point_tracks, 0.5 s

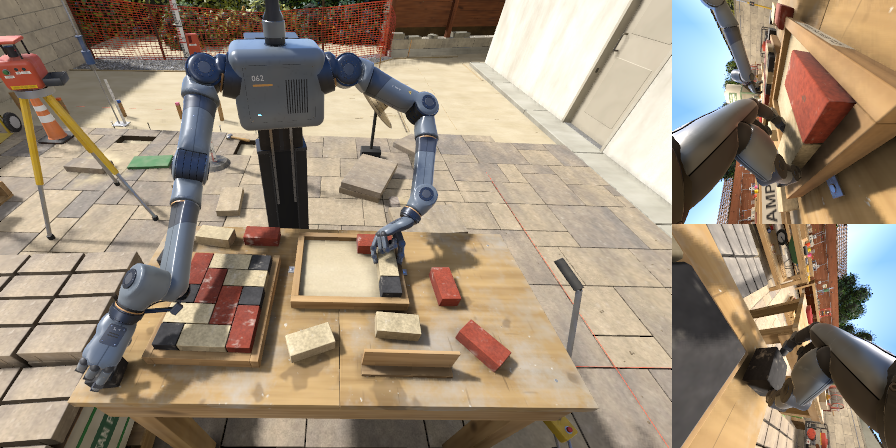R -523 321 672, -63 63 46, 2 60 -80, 37, tips 17 10 123, 27 84 125, 6 44 75, -13 40 66. L 158 108 919, -4 100 -2, 98 4 19, 36, tips 16 -11 124, 27 -82 125, 6 -45 64, -13 -42 57. Base. Camera 759, 4 -73 -68
0: (116.3, 342.6, 0.617)
1: (108.1, 354.6, 0.695)
2: (92.6, 379.8, 0.649)
3: (0.017, 0.010, 0.123)
4: (0.027, 0.084, 0.125)
5: (0.006, 0.044, 0.075)
6: (-0.013, 0.040, 0.066)
10: (388.1, 219.2, 0.921)
11: (395.5, 258.7, 0.924)
12: (378.1, 258.3, 0.914)
13: (0.016, -0.011, 0.124)
14: (0.027, -0.082, 0.125)
15: (0.006, -0.045, 0.064)
16: (-0.013, -0.042, 0.057)
base: (0.000, 0.000, 0.000)

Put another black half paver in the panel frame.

0: (118.1, 344.8, 0.622)
1: (107.6, 359.8, 0.694)
2: (97.2, 377.1, 0.662)
3: (0.018, 0.023, 0.122)
4: (0.026, 0.068, 0.123)
5: (0.006, 0.044, 0.073)
10: (400.2, 212.7, 0.891)
11: (410.1, 253.6, 0.895)
12: (387.5, 253.1, 0.882)
13: (0.017, -0.001, 0.124)
14: (0.028, -0.092, 0.125)
15: (0.006, -0.043, 0.073)
16: (-0.013, -0.040, 0.065)
